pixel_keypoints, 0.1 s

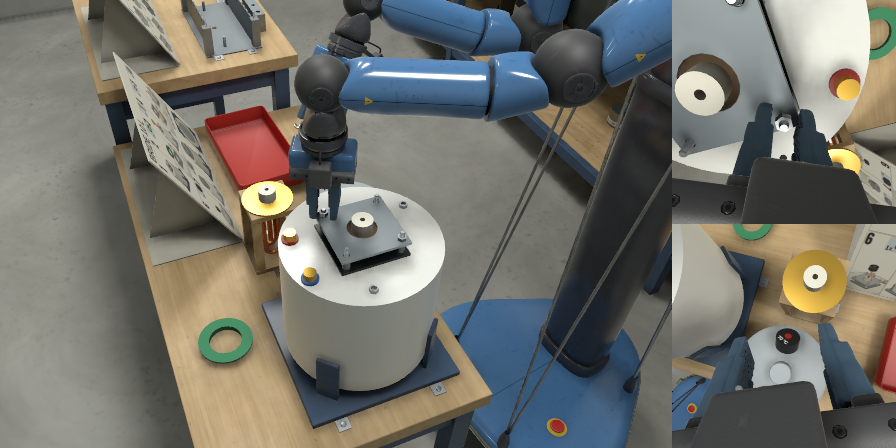R -32 -190 1176, -36 88 30, -74 -47 48, 56. L -19 -24 1010, -1 72 69, -99 -8 8, 21. Base. Camera 1691, 1 -72 -69

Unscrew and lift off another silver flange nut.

R506249500 L486383500476468507498483494
